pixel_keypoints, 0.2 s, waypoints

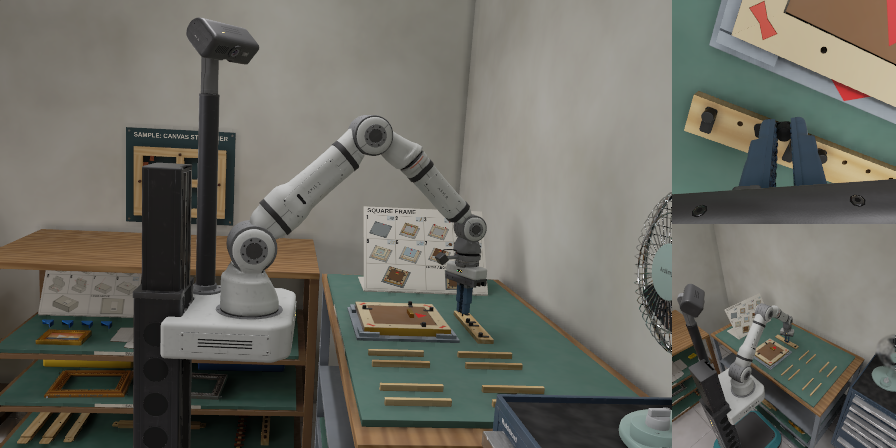R 345 229 1719, -5 99 16, -54 -16 83, 10. Base. Camera 567, 5 -99 -16

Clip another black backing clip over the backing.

R624559500622625502619622498 B500500500
